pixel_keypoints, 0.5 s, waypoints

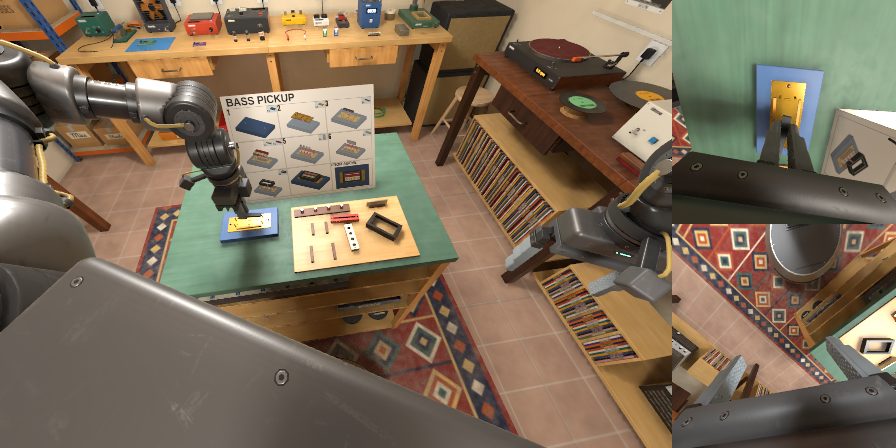R 343 79 385, 0 59 81, -94 -29 21, 110. L -253 -32 667, 0 58 81, -1 -81 58, 11. Base. Head 21 54. Camera 594, 0 -59 -81

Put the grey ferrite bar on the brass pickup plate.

R789510500 L390441527406483518405491528 B500500500
